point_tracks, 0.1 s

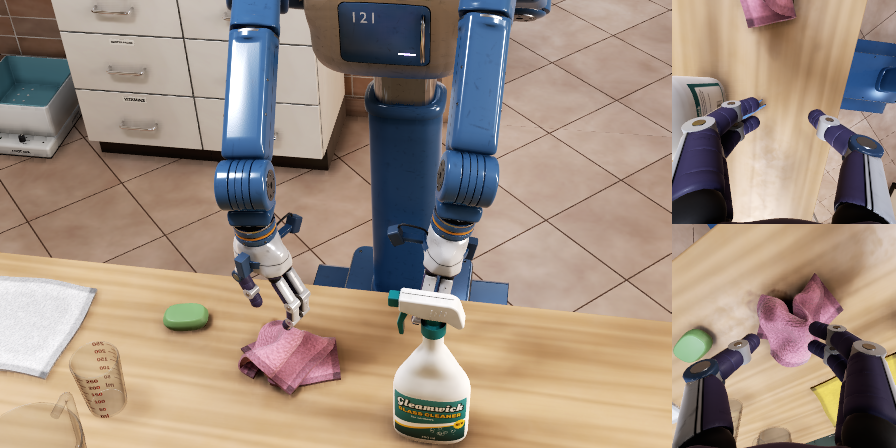R -94 126 1412, 12 76 64, 79 32 -53, 54, tips 0 -36 145, 12 35 147, -12 35 147. L 135 112 1383, -16 73 67, 13 -65 75, 54, tips 0 36 146, 12 -35 147, -12 -36 147. Camera 1113, -5 -75 -66
0: (259.1, 247.3, 1.336)
1: (254.7, 297.7, 1.432)
2: (291.6, 315.5, 1.393)
3: (0.000, -0.036, 0.145)
4: (0.012, 0.035, 0.147)
5: (-0.012, 0.035, 0.147)
10: (445.4, 240.6, 1.303)
11: (427.5, 281.3, 1.411)
12: (424.7, 317.2, 1.355)
13: (0.000, 0.036, 0.146)
14: (0.012, -0.035, 0.147)
15: (-0.012, -0.036, 0.147)

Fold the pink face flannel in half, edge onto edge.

0: (252.9, 245.9, 1.341)
1: (253.1, 294.5, 1.440)
2: (284.1, 316.5, 1.393)
4: (0.012, 0.035, 0.146)
5: (-0.012, 0.034, 0.146)
10: (445.5, 240.8, 1.303)
11: (427.5, 281.4, 1.411)
12: (424.6, 317.5, 1.355)
15: (-0.012, -0.035, 0.147)
